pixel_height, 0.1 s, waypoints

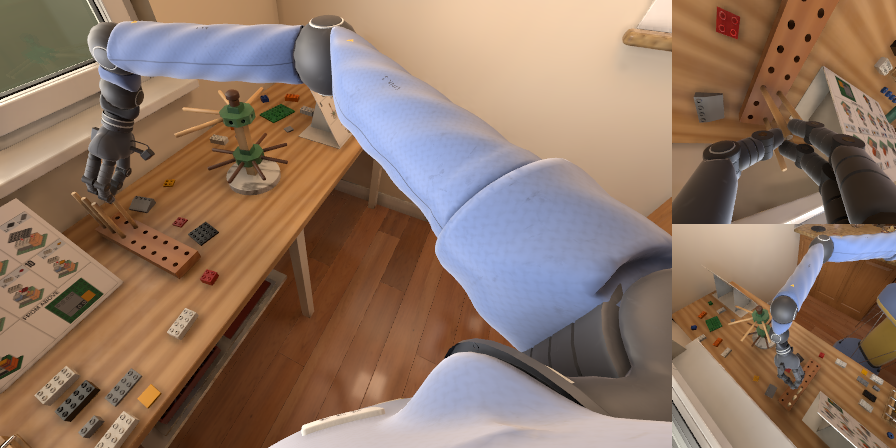R -585 524 553, -44 83 -34, -1 -39 -92, 0, tips 0 -11 176, 15 14 179, -15 4 175. Base. Camera 690, 0 76 65, 100 0 0

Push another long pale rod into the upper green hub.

R107190167t500513494i500485494m500495498 B499500500
